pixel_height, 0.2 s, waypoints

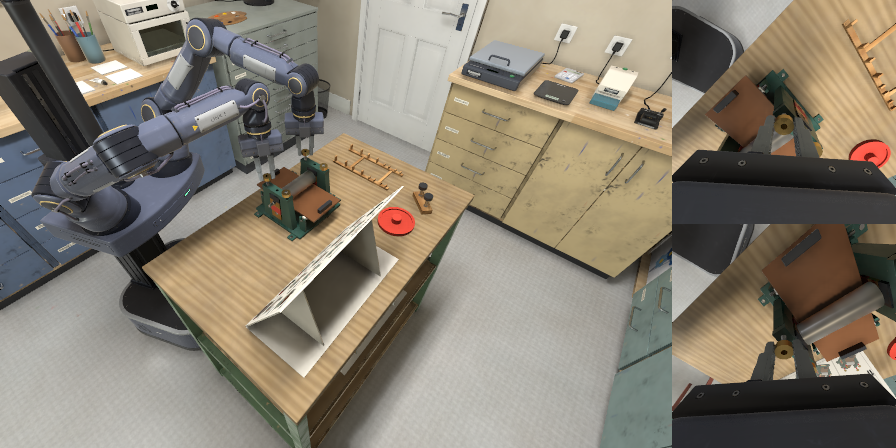R -179 609 737, 7 98 -19, 94 0 35, 23. L -75 609 860, 0 100 1, 100 0 10, 25. Base. Camera 777, 3 74 67, 100 -4 0

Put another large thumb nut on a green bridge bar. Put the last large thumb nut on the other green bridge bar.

R266176160500500500490 L304152160500500500492 B500500500
